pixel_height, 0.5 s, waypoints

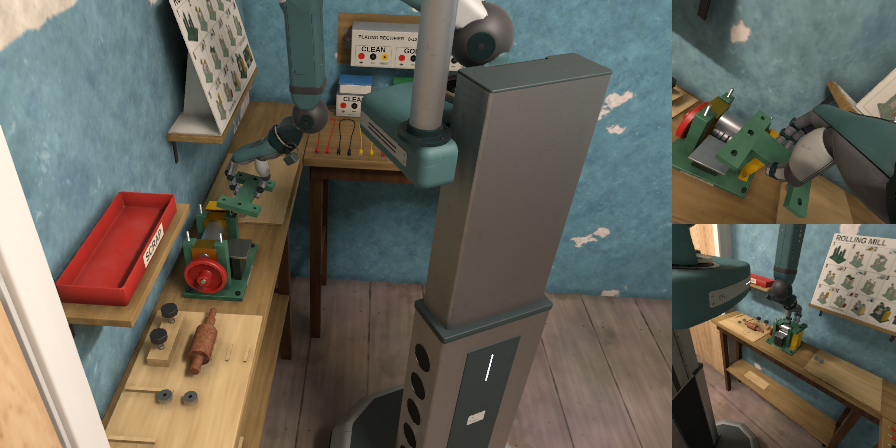R -182 696 1101, -14 99 -1, -97 -13 22, 29, tips 15 24 124, 23 68 125, 7 68 125. Base. Camera 890, 1 58 81, 100 -2 0

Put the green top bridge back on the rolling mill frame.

R209206191499483485485t505543481i497476491m499479491 B500500500
